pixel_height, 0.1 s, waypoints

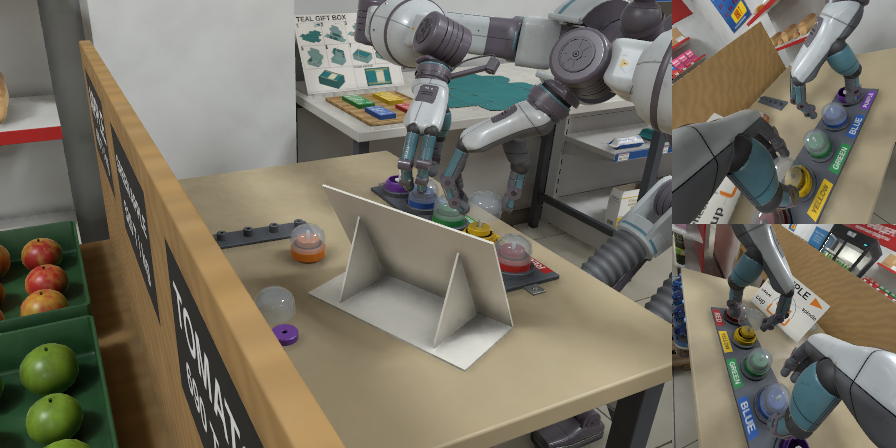R 168 403 1074, 0 100 0, -43 0 -90, 66, tips 22 15 153, 30 101 155, 5 101 155. L 239 388 920, 0 100 0, 100 0 -10, 47, tips 21 -21 153, 30 -88 154, 6 -89 155. Base. Camera 477, 1 43 90, 100 -1 0

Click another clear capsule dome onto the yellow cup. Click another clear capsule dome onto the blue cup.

R425167087500500500499t500499500i500500500m500500500 L482199089500499500484t502477496i499513497m500509498 B500501500
